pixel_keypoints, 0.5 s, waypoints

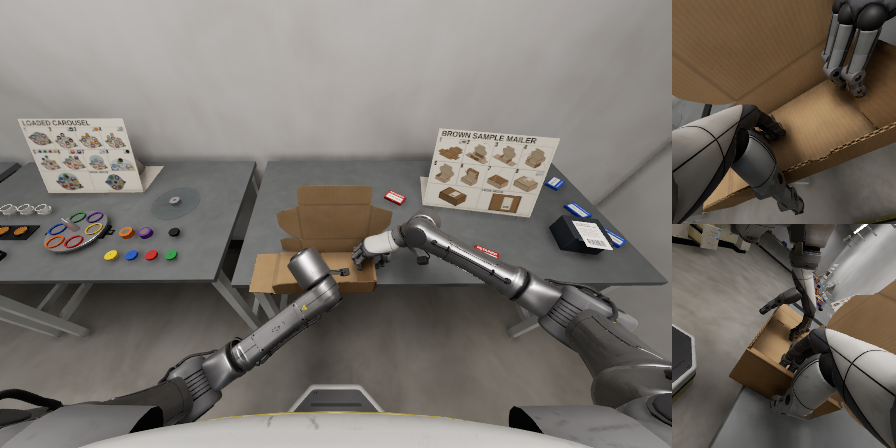R 108 136 774, -9 64 77, -100 -8 -5, 39, tips 14 24 134, 25 79 136, 6 79 135, -11 78 132. L -59 181 757, 2 76 65, 16 64 -75, 94, tips 9 5 134, 25 -105 135, 6 -106 134, -11 -105 132. Base. Head 0 50. Camera 722, 0 -64 -76

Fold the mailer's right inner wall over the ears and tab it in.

R537532519540564514525564519t500500500i500499500m500499500r500500499 L477549524482608516479570511t500498500i500501500m500502501r500505500 B500500500
